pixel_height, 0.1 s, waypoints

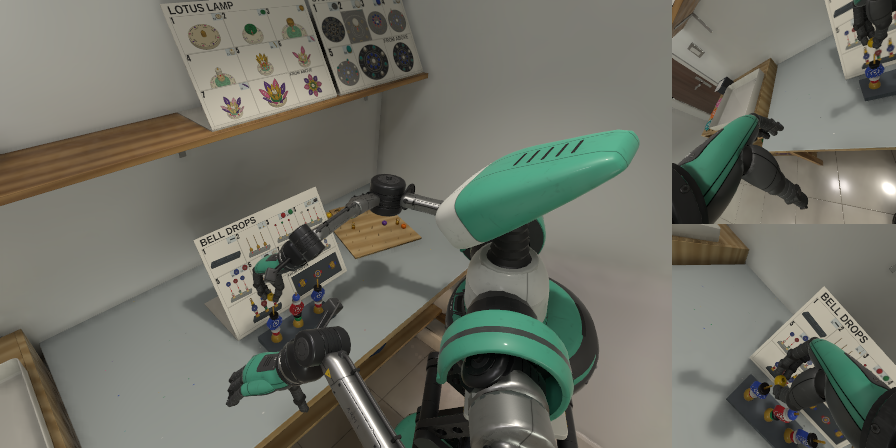R -160 699 711, -2 100 0, -85 -1 52, 12, tips 14 32 124, 23 59 125, 6 61 126, -10 42 56, -22 42 51. L -112 652 411, 1 100 -1, 95 -1 -31, 96, tips 15 12 123, 21 -106 124, 4 -106 125, -13 -107 122, -28 -104 102. Base. Camera 883, 0 56 83, 100 0 0

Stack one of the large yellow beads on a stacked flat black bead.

R270296178500500500488t499510497i499497499m500492497r500499501l500500500 L272396231501500501500 B500500500
